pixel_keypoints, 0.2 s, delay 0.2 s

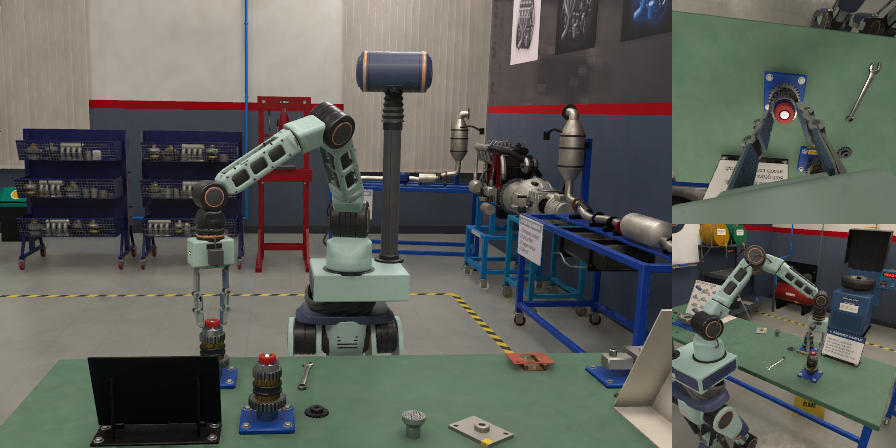R -287 212 1612, -1 99 15, 90 -6 43, 42. Base. Camera 628, 2 -99 -16

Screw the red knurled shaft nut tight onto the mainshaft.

R375559501371641490382629511 B500500500
